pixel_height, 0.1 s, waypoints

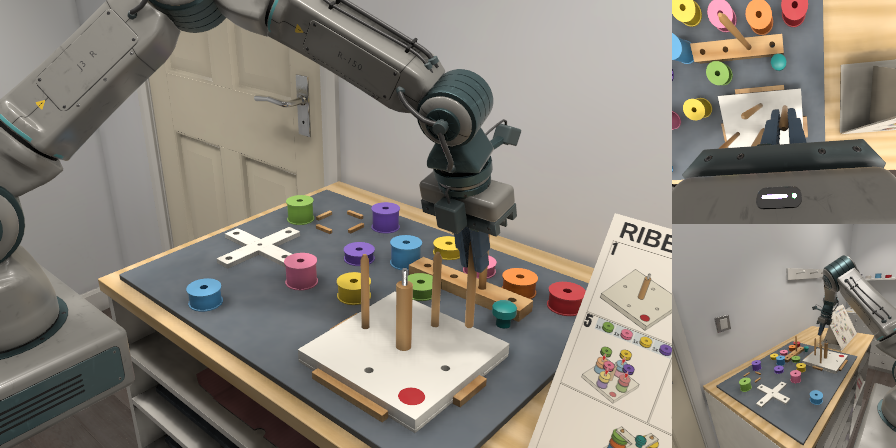R 170 429 784, 19 97 18, 71 -1 -71, 11. Base. Camera 597, -1 43 90, 100 3 0

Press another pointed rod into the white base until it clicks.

R451284156499500500489 B500500500
